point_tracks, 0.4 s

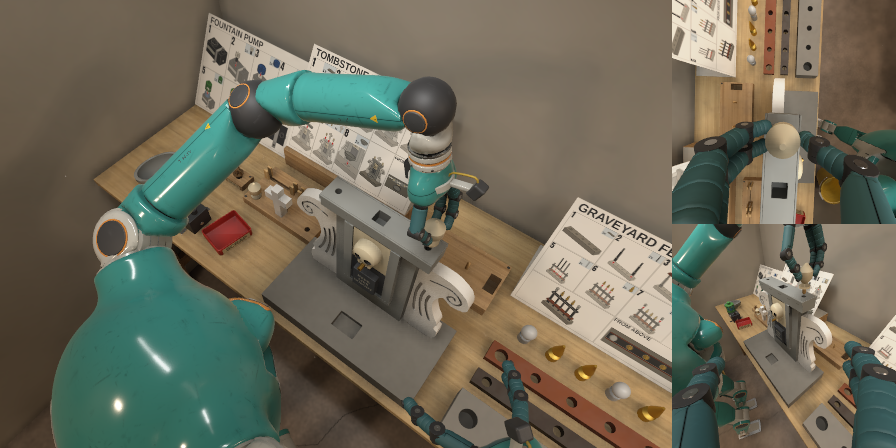R 172 229 609, -25 -45 86, 96 -23 15, 126, tips 0 -75 145, 12 74 147, -12 74 147. L 161 7 731, 20 66 72, -62 66 -43, 28, tips 0 23 145, 12 -21 147, -12 -23 147. Base. Camera 1063, 0 -55 -83
0: (512.8, 472.5, 0.506)
1: (411.0, 406.4, 0.598)
2: (509.3, 375.2, 0.620)
3: (0.000, -0.075, 0.145)
4: (0.012, 0.074, 0.147)
5: (-0.012, 0.074, 0.147)
10: (430.1, 173.1, 0.644)
11: (425.5, 237.5, 0.721)
12: (441.0, 217.9, 0.741)
13: (0.000, 0.023, 0.145)
14: (0.012, -0.021, 0.147)
15: (-0.012, -0.023, 0.147)
base: (0.000, 0.000, 0.000)

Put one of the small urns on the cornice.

0: (512.7, 472.2, 0.506)
1: (411.0, 406.2, 0.598)
2: (509.3, 375.0, 0.620)
4: (0.012, 0.073, 0.146)
10: (428.7, 177.1, 0.651)
11: (426.8, 237.3, 0.731)
12: (437.4, 223.9, 0.745)
13: (0.000, 0.014, 0.143)
14: (0.012, -0.015, 0.145)
15: (-0.012, -0.016, 0.145)
